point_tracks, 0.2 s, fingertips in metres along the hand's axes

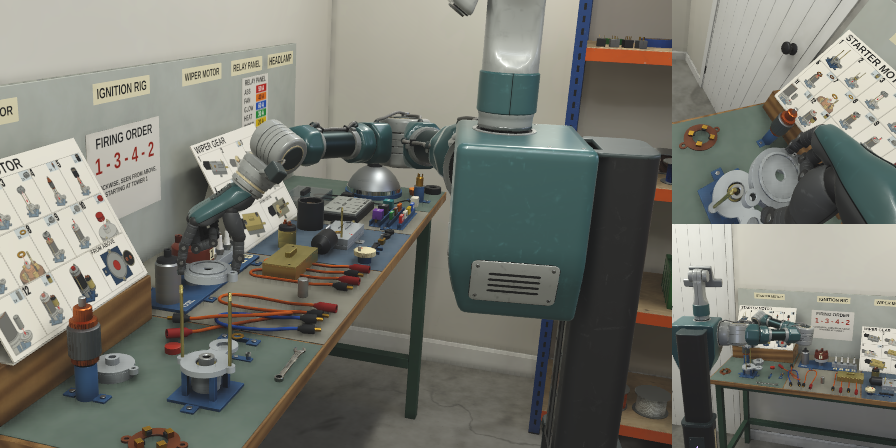R -202 69 1291, -5 98 21, -97 0 -23, 45, tips 15 10 125, 15 94 126, 6 45 63, -10 43 56, -22 42 51. Base. Camera 656, 4 -96 -28
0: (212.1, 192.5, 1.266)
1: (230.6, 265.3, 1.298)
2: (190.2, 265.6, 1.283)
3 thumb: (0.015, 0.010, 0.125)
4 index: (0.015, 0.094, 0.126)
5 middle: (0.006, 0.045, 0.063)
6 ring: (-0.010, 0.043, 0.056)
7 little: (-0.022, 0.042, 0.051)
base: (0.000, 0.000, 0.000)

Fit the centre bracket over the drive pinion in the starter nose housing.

0: (208.6, 198.0, 1.250)
1: (223.0, 271.5, 1.280)
2: (191.6, 272.0, 1.269)
3 thumb: (0.016, 0.030, 0.123)
4 index: (0.016, 0.076, 0.127)
6 ring: (-0.010, 0.043, 0.055)
7 little: (-0.021, 0.041, 0.051)
